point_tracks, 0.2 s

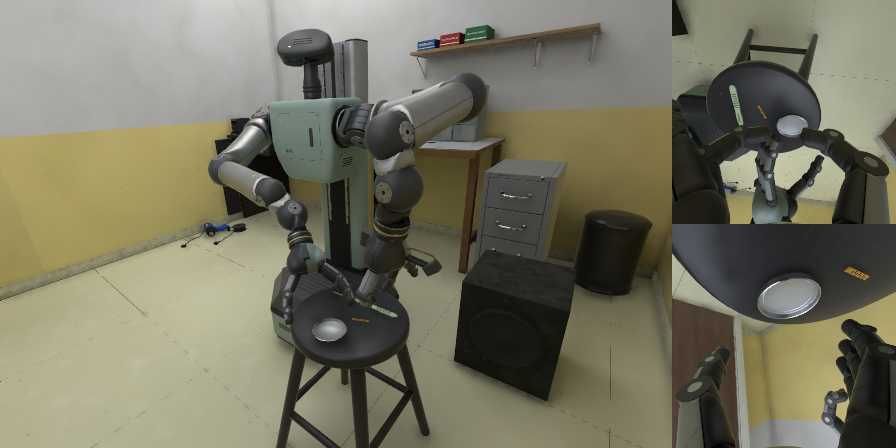R -36 184 691, 30 88 -37, 95 -26 18, 121, tips 0 -70 145, 23 69 147, 0 69 147, -23 69 147. L 82 141 612, -7 85 52, -64 36 -68, 29, tips 0 26 129, 23 -102 129, 0 -21 131, -23 -102 129. Camera 933, -5 -94 -35
0: (304.0, 256.3, 0.735)
1: (287.3, 316.2, 0.679)
2: (348.7, 296.8, 0.704)
3: (0.000, -0.070, 0.145)
4: (0.023, 0.069, 0.147)
5: (0.000, 0.069, 0.147)
6: (-0.023, 0.069, 0.147)
10: (386.6, 245.2, 0.550)
11: (370.1, 302.0, 0.596)
12: (383.8, 289.0, 0.629)
13: (0.000, 0.026, 0.129)
14: (0.023, -0.102, 0.129)
15: (0.000, -0.021, 0.131)
16: (-0.023, -0.102, 0.129)

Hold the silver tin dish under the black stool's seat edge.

0: (304.4, 262.5, 0.738)
1: (287.8, 322.7, 0.682)
2: (349.1, 303.1, 0.707)
4: (0.023, 0.069, 0.146)
5: (0.000, 0.069, 0.146)
6: (-0.023, 0.069, 0.146)
10: (386.6, 245.4, 0.550)
11: (371.4, 300.8, 0.599)
12: (382.6, 290.3, 0.626)
13: (0.000, 0.021, 0.127)
14: (0.023, -0.098, 0.132)
15: (0.000, -0.015, 0.128)
16: (-0.023, -0.098, 0.132)
